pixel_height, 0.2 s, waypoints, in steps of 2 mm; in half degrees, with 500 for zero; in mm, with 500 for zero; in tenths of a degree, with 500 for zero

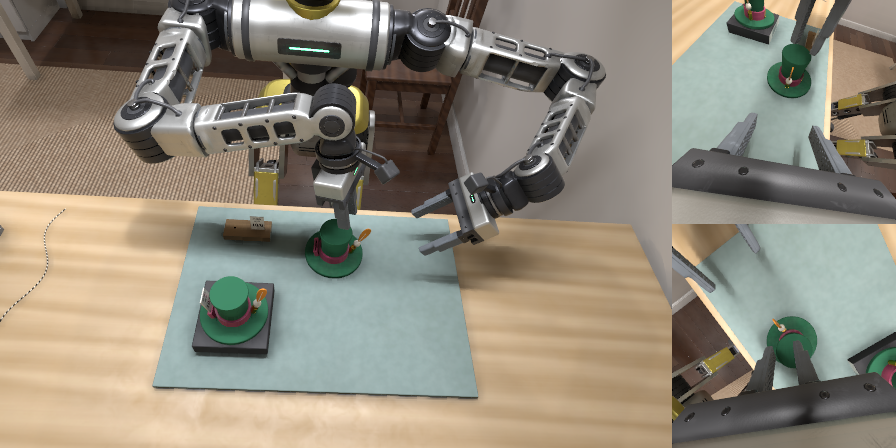R 60 594 453, 18 98 -11, -36 -4 -93, 26. L 202 626 451, -74 67 -5, -5 1 100, 73. Base. Camera 1567, 5 81 59, 100 -7 0

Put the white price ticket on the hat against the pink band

R334212486498518498502 L422229471
